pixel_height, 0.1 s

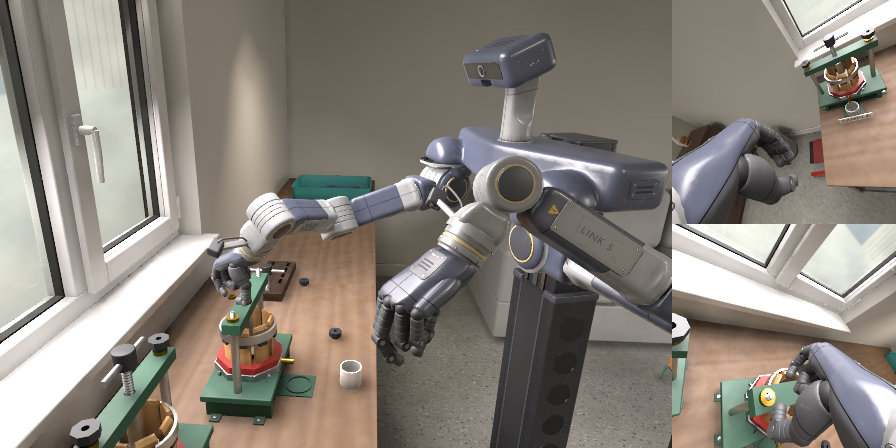R -210 449 850, -1 100 2, -74 -2 67, 20, tips 17 22 107, 17 72 108, 6 43 74, -10 41 65, -22 39 60. L 93 332 503, 0 100 0, 93 0 37, 16, tips 15 -31 125, 24 -63 125, 6 -63 125, -10 -41 66, -21 -39 60. Base. Camera 735, 0 31 95, 100 -1 0

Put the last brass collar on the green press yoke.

R231299288500500500501t500500500i500500500m500500500r500499501l500500500 L405348404500500500501t500499500i500500500m500499500r500500500l500500500 B500500500
